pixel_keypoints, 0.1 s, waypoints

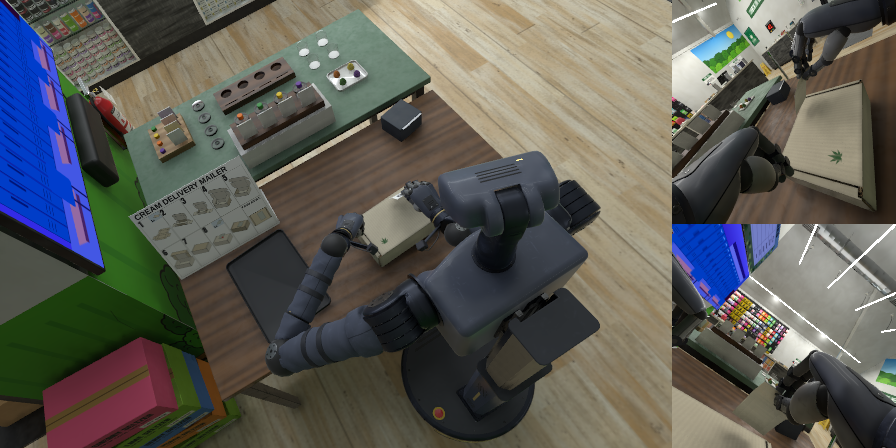R 222 -95 1300, -30 -25 92, -48 -79 -37, 0, tips 15 41 124, 21 52 125, 4 51 125, -12 48 120, -27 49 109. L 77 28 1327, 23 31 92, -22 94 -26, 0, tips 13 -61 116, 20 -46 122, 4 -45 122, -12 -51 122, -28 -53 109. Base. Camera 2111, -19 -47 -86

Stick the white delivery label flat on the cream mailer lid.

R579477502562469502559461502t501509497i500494498m500496498r500499500l500500500 L516494500522516500523507500t506490494i500509495m501502498r500500500l500500500 B500500500
